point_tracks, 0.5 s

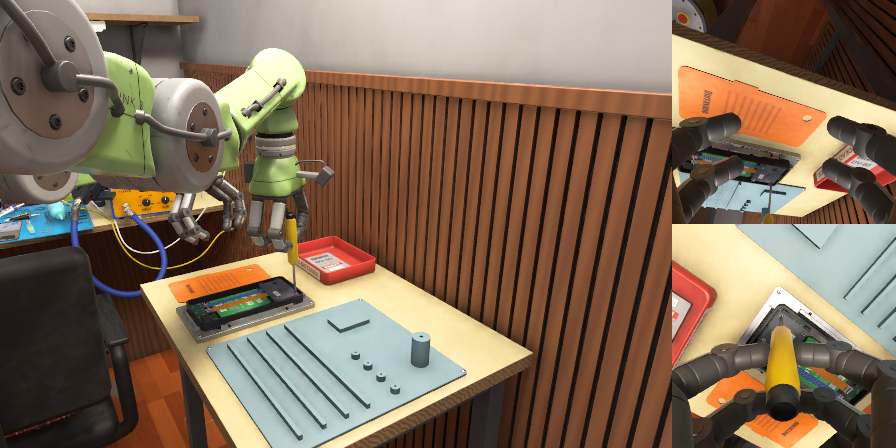R -88 37 783, 1 94 34, -32 32 -89, 11, tips 19 -14 130, 18 13 131, -18 6 130, -18 -6 130. L -223 16 922, 35 94 6, 60 -27 75, 60, tips 18 38 138, 18 -38 139, -18 -39 139, -18 38 139. Base. Camera 1218, 0 -94 -34
0: (276.1, 172.7, 0.742)
1: (283.6, 242.7, 0.796)
2: (275.5, 249.8, 0.769)
3: (0.019, -0.014, 0.130)
4: (0.018, 0.013, 0.131)
5: (-0.018, 0.006, 0.130)
6: (-0.018, -0.006, 0.130)
10: (192.9, 171.3, 0.914)
11: (232.4, 225.7, 0.952)
12: (198.9, 237.9, 0.891)
13: (0.018, 0.038, 0.138)
14: (0.018, -0.038, 0.139)
15: (-0.018, -0.039, 0.139)
16: (-0.018, 0.038, 0.139)
base: (0.000, 0.000, 0.000)

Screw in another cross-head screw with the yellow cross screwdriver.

0: (287.6, 170.8, 0.759)
1: (296.4, 242.8, 0.799)
2: (284.1, 243.3, 0.797)
3: (0.019, -0.005, 0.125)
4: (0.018, 0.000, 0.124)
5: (-0.018, -0.005, 0.122)
6: (-0.018, 0.006, 0.122)
10: (192.9, 171.3, 0.914)
11: (232.4, 225.7, 0.952)
12: (198.8, 237.9, 0.891)
14: (0.018, -0.039, 0.138)
16: (-0.018, 0.039, 0.139)
